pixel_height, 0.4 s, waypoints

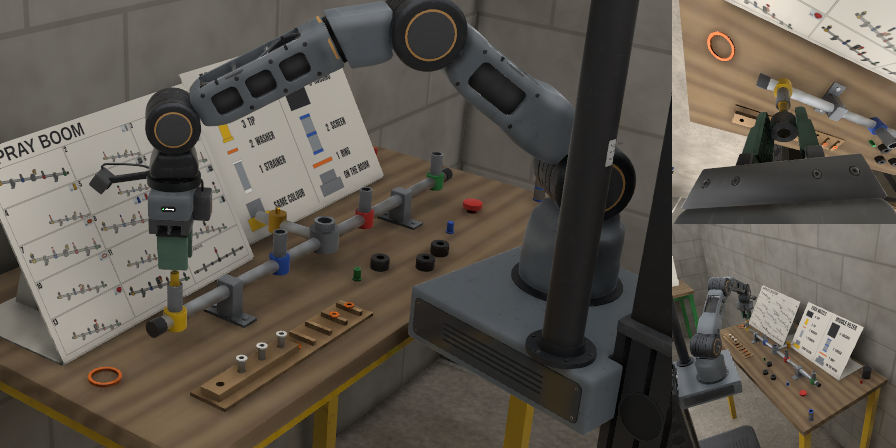R -180 657 1351, 1 100 0, 2 -1 100, 29. Base. Camera 798, 2 41 91, 100 -5 0

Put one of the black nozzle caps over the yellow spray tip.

R174259133500500500472
